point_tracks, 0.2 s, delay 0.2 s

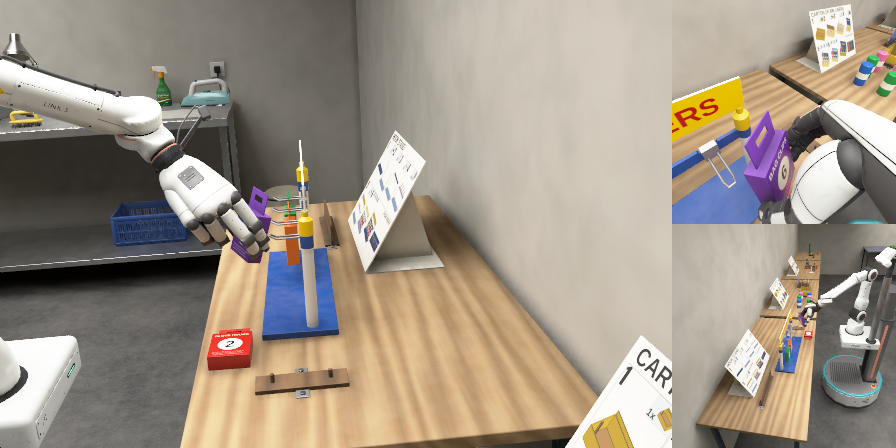R -170 28 1281, 39 71 58, 55 32 -77, 71, tips 22 17 177, 33 110 178, 9 109 178, -14 61 79, -31 59 72. Base. Camera 616, -5 -95 -31
0: (213.9, 191.3, 1.211)
1: (234.9, 230.0, 1.316)
2: (256.4, 246.3, 1.246)
3: (0.022, 0.017, 0.177)
4: (0.033, 0.110, 0.178)
5: (0.009, 0.109, 0.178)
6: (-0.014, 0.061, 0.079)
7: (-0.031, 0.059, 0.072)
base: (0.000, 0.000, 0.000)

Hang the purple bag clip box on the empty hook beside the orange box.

0: (202.5, 199.0, 1.322)
1: (234.4, 237.9, 1.407)
2: (240.8, 250.4, 1.338)
3: (0.022, 0.028, 0.176)
4: (0.033, 0.104, 0.178)
5: (0.009, 0.104, 0.177)
7: (-0.030, 0.059, 0.072)
